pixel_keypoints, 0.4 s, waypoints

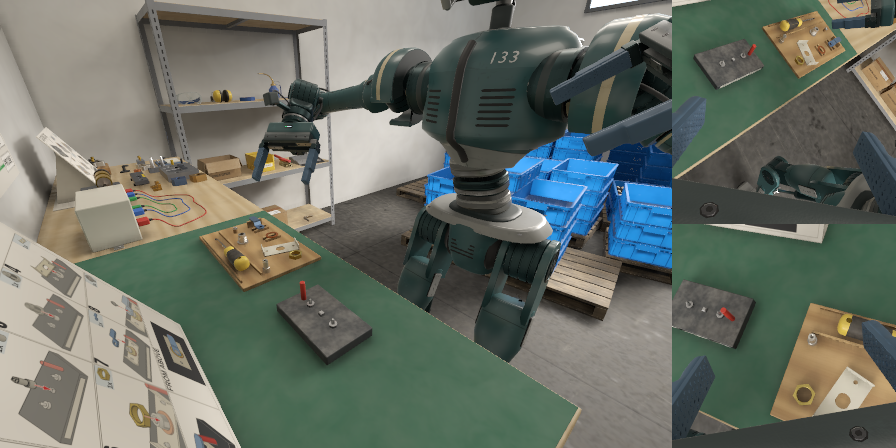R -118 -102 644, -21 94 -27, -93 -11 35, 110. L 270 -122 335, -73 36 59, 21 -70 69, 110. Base. Camera 388, -3 -91 -42

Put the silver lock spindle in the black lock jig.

R450376572454451589415439611 L883216500 B500500500
